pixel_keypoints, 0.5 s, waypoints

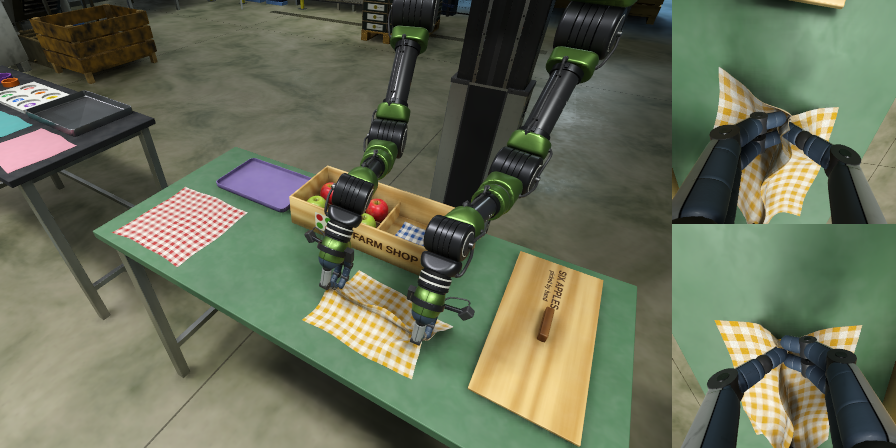R -1 144 943, 1 76 65, 55 -54 63, 0, tips 0 -5 141, 12 5 144, -12 6 144. L 182 234 838, 2 75 67, -48 59 -65, 0, tips 0 5 141, 12 -6 144, -12 -7 144. Base. Camera 772, 0 -77 -64

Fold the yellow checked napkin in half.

R491512436489576441495567442t500514492i500489495m500488494 L594585437584647443587636444t500487493i500512495m500512495 B500500500
